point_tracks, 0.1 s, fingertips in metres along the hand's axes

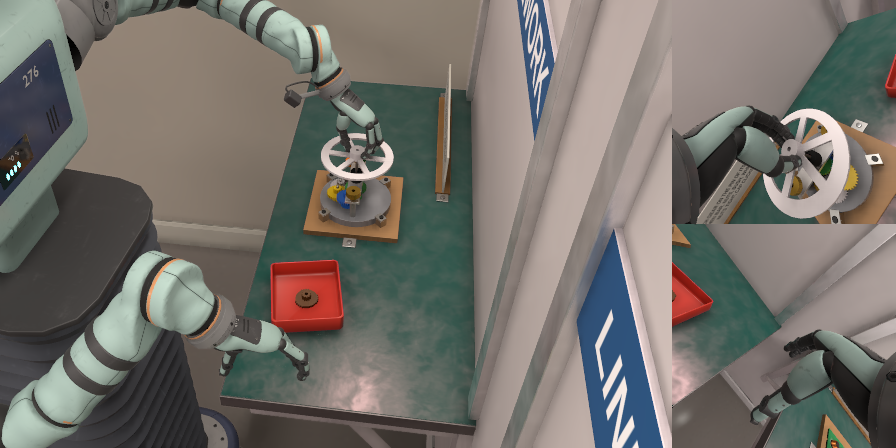R -95 189 901, 0 72 70, 100 -2 3, 81, tips 13 -10 103, 18 89 104, 3 90 105. L 39 -137 1263, -1 72 70, -93 -27 27, 20, tips 13 -23 104, 21 -55 105, 6 -56 105. Base. Camera 928, 1 -72 -70
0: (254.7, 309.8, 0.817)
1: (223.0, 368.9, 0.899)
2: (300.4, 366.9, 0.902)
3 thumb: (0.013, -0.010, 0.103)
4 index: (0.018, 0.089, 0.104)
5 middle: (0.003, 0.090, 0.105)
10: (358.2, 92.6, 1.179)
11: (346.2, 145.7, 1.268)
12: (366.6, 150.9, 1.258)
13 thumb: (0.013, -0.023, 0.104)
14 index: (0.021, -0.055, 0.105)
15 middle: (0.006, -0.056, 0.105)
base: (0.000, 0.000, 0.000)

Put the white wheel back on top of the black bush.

0: (254.7, 310.0, 0.817)
1: (223.1, 369.0, 0.899)
2: (300.4, 366.9, 0.902)
10: (357.7, 93.7, 1.180)
11: (349.5, 147.7, 1.267)
12: (362.2, 151.0, 1.260)
13 thumb: (0.016, -0.047, 0.096)
14 index: (0.018, -0.045, 0.101)
15 middle: (0.005, -0.045, 0.101)
